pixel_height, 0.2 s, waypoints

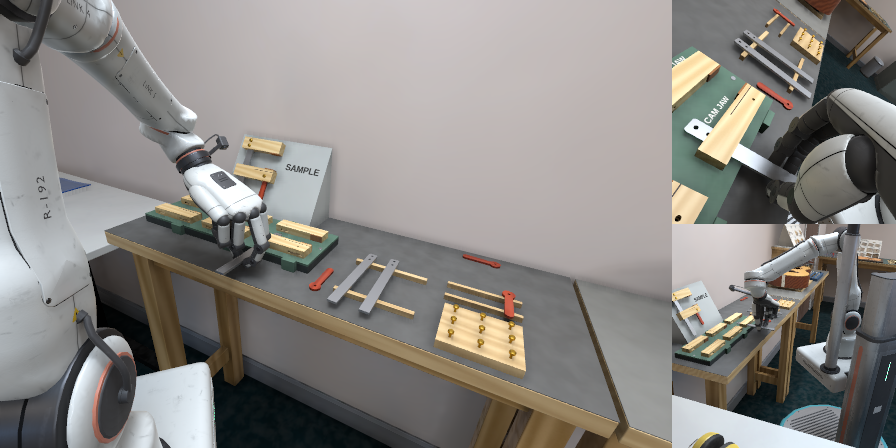R -173 356 592, 3 100 1, 89 -2 -46, 13, tips 21 50 176, 33 85 178, 9 86 177, -15 61 80, -31 59 72. Base. Camera 392, 3 42 91, 100 -6 0

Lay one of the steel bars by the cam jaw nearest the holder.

R248249037501500500487t504536485i497481493m499482492r500500499l501500500 B500500500
